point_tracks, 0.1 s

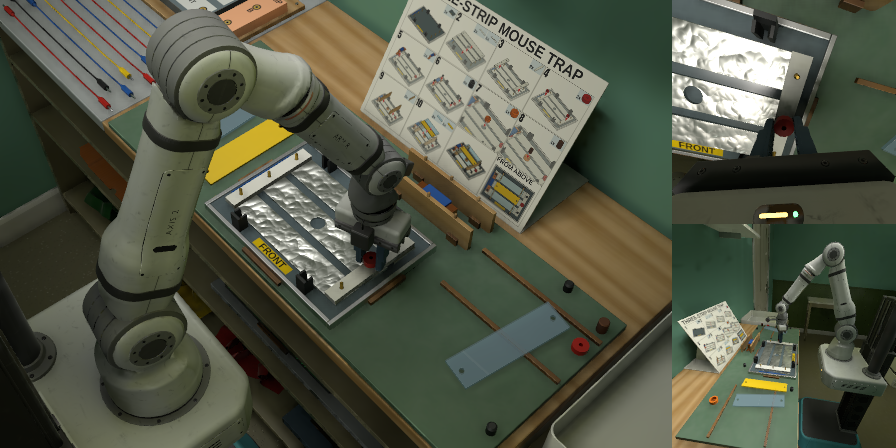R 57 56 1390, 0 63 78, 87 37 -31, 25. Base. Camera 1181, -1 -63 -78
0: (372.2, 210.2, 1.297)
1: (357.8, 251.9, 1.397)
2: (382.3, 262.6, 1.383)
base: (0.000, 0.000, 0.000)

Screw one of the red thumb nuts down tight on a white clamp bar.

0: (371.5, 212.8, 1.300)
1: (359.9, 255.5, 1.399)
2: (378.9, 263.8, 1.388)
